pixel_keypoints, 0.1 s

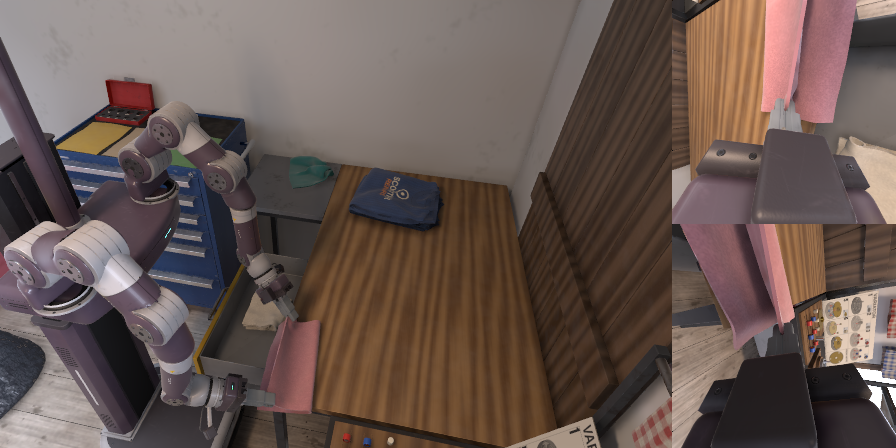R -166 439 1065, 90 27 35, 44 -64 -63, 3. L -130 273 1261, 53 84 9, -74 42 52, 3. Base. Camera 1865, 3 -77 -64

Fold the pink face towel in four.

R383755510429766506432762511 L431591505451641505454639509 B500500500
